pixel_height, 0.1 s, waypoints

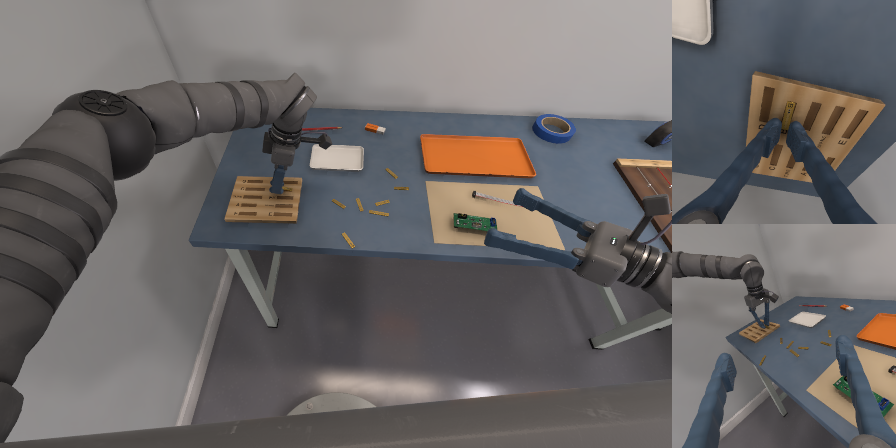R 300 430 326, -75 18 63, 66 14 74, 124. L -152 589 548, -26 96 -1, 3 0 -100, 8. Camera 617, 0 81 59, 100 0 0

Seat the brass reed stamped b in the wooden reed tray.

L276185028500500500506
